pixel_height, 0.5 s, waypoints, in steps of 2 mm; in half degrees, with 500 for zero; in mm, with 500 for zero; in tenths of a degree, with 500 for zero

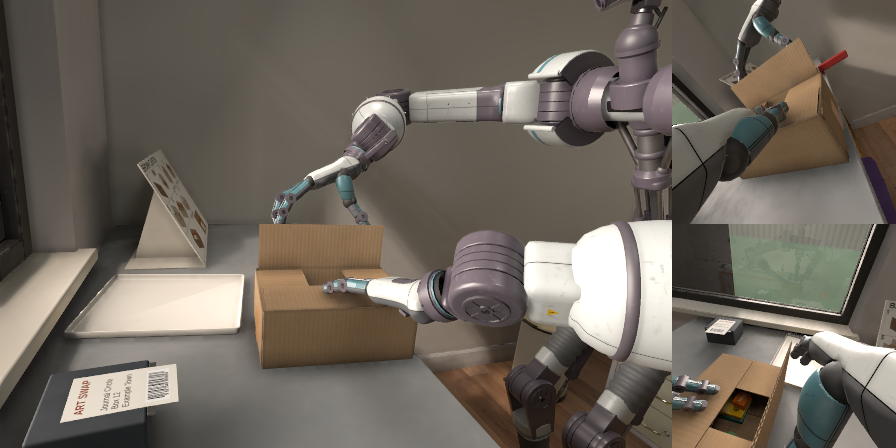R -8 217 806, 4 91 -42, -98 -5 -21, 119, tips 22 -34 140, 30 150 140, 6 150 141. L 94 343 571, -17 97 20, 59 26 -76, 37, tips 73 -128 92, 37 -179 118, 6 -192 122. Base. Camera 1177, 2 25 97, 100 -7 0

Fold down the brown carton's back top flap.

R327247468501500500500t500500500i500500500m500500500 L379354412496501496485t500500500i501504504m502514516 B500500500
